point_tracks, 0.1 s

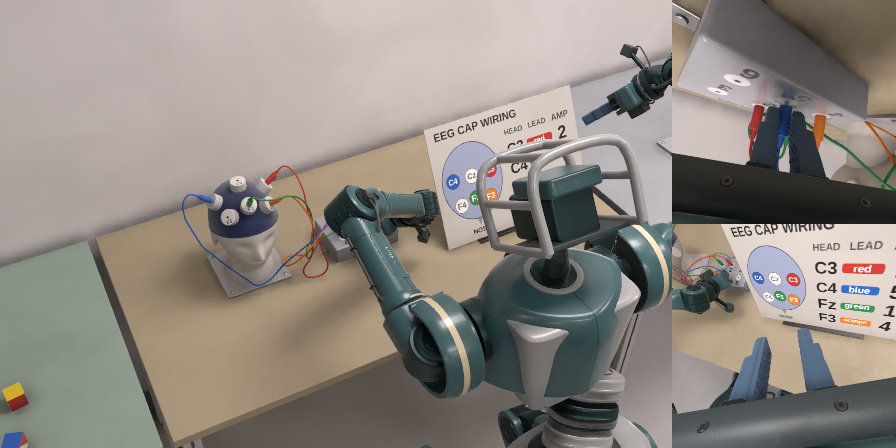R 553 -232 1748, -62 38 69, 60 -34 72, 27. L 68 2 1956, -62 20 76, -56 57 -60, 11. Base. Camera 2116, -3 -75 -66
0: (640.0, 88.5, 1.665)
1: (587.0, 118.4, 1.731)
2: (595.1, 113.2, 1.765)
10: (396.7, 213.4, 1.865)
11: (359.8, 227.3, 1.947)
12: (366.8, 220.1, 1.966)
base: (0.000, 0.000, 0.000)

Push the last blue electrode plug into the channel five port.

0: (639.5, 88.4, 1.666)
1: (586.6, 118.3, 1.732)
2: (594.7, 113.1, 1.766)
10: (396.3, 218.2, 1.874)
11: (361.3, 231.2, 1.960)
12: (365.8, 226.5, 1.972)
